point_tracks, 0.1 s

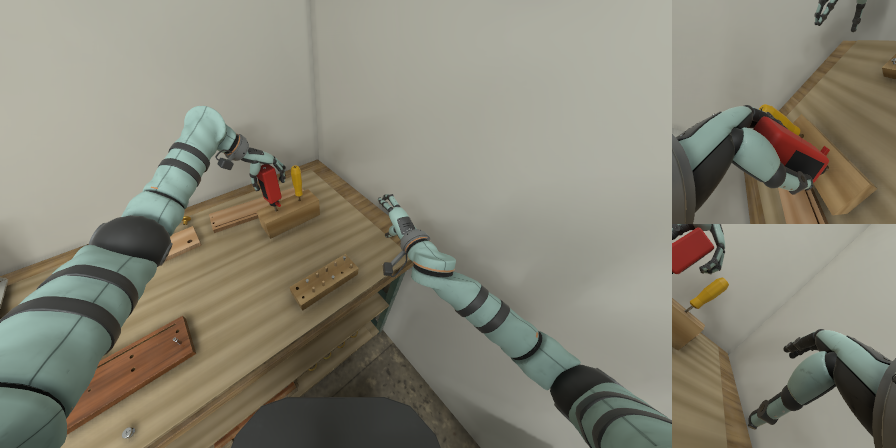R 133 -18 629, -20 -9 98, -17 -98 -12, 81, tips 13 -10 103, 18 89 104, 4 90 106. L -188 -117 661, 3 71 71, -84 40 -37, 61, tips 13 -2 104, 18 -76 105, 4 -76 105. Base. Head 0 42. Camera 585, 0 -69 -72
0: (406.1, 219.7, 0.512)
1: (386.8, 234.5, 0.636)
2: (381.4, 197.9, 0.623)
3: (0.013, -0.010, 0.103)
4: (0.018, 0.089, 0.104)
5: (0.004, 0.090, 0.106)
10: (257.8, 141.6, 0.577)
11: (255.0, 186.9, 0.646)
12: (282.1, 177.2, 0.676)
13: (0.013, -0.002, 0.104)
14: (0.018, -0.076, 0.105)
15: (0.004, -0.076, 0.105)
base: (0.000, 0.000, 0.000)
head: (-0.001, 0.732)

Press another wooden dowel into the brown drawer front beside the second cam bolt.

0: (402.2, 218.7, 0.509)
1: (384.4, 236.3, 0.630)
2: (377.8, 199.7, 0.623)
3: (0.013, -0.003, 0.105)
4: (0.018, 0.087, 0.105)
5: (0.004, 0.088, 0.106)
10: (256.6, 136.9, 0.568)
11: (253.9, 183.3, 0.637)
12: (281.4, 173.7, 0.667)
14: (0.017, -0.076, 0.105)
15: (0.004, -0.076, 0.106)
